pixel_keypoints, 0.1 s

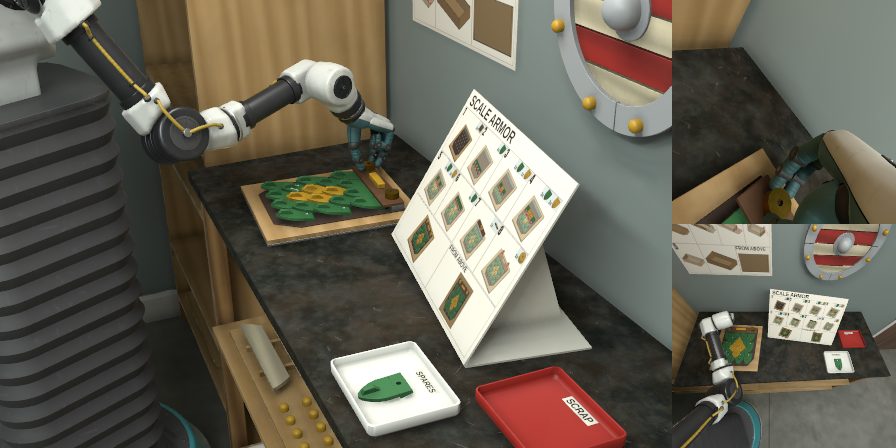R 67 -126 1829, 5 90 44, 74 -33 59, 20, tips 16 28 124, 24 63 125, 6 64 125, -10 41 57, -22 41 51. Base. Camera 748, -4 -90 -44

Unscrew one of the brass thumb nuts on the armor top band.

R529323499529410500533404499t499510497i499495498m500494498r500501499l500500500 B500500500
